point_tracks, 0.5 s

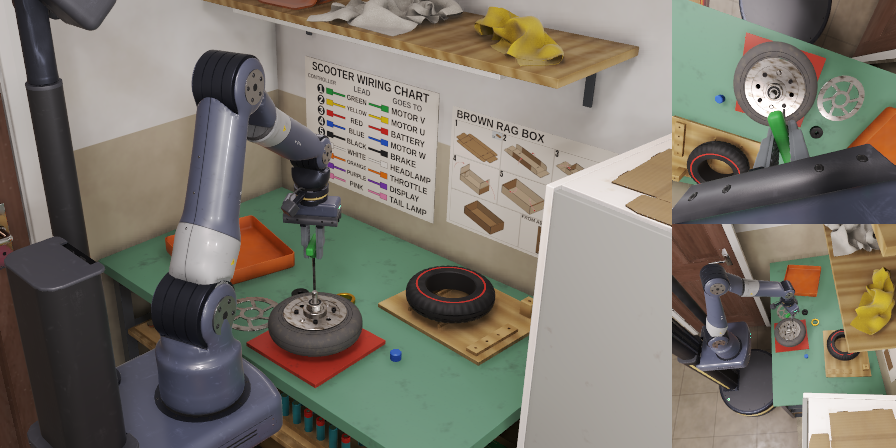R -46 57 1765, 2 89 46, -98 -8 18, 15. Base. Camera 1060, -1 -89 -45
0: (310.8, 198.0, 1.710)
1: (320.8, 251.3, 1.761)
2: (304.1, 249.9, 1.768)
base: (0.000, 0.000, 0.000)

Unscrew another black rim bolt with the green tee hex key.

0: (310.4, 202.2, 1.714)
1: (316.8, 255.0, 1.766)
2: (307.4, 254.1, 1.770)
